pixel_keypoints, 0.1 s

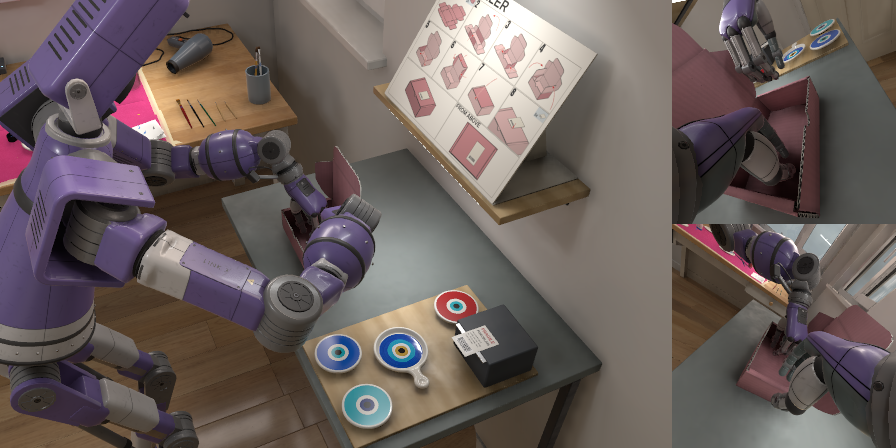R -7 50 1448, -2 68 73, -29 -71 65, 28, tips 15 25 124, 20 68 124, 3 67 124, -13 68 121. L -67 17 1597, 1 75 66, -80 -39 46, 4, tips 16 -33 124, 16 -59 125, 7 -43 75, -10 -40 66. Base. Camera 1891, 0 -75 -66

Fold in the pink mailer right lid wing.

R504489473504555480499524481t500497500i501503501m501504501r500504500 L469456506465509507475517504t498508502i500498500m500500499r500500500 B500500500
